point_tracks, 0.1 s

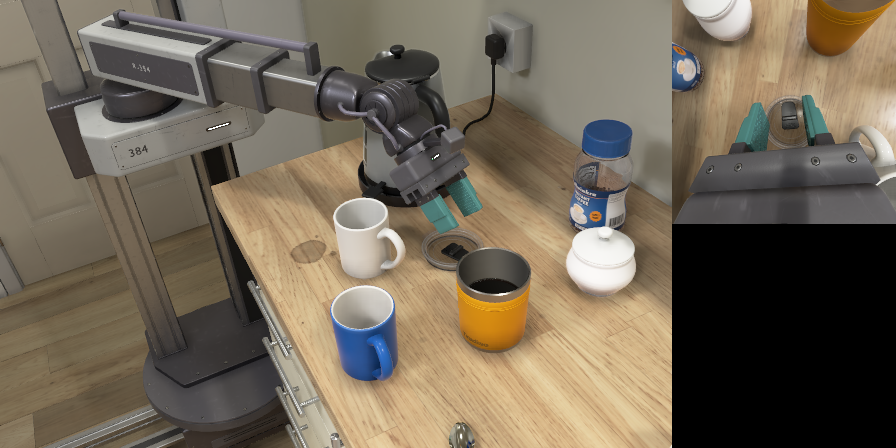R 175 -14 996, 54 84 2, -73 48 -49, 43. Camera 1595, -12 -79 -60
0: (411.7, 142.6, 0.994)
1: (470.5, 203.0, 1.011)
2: (442.2, 223.6, 0.980)

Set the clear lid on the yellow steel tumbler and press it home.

0: (411.9, 143.8, 0.995)
1: (470.6, 204.2, 1.012)
2: (442.3, 224.8, 0.981)
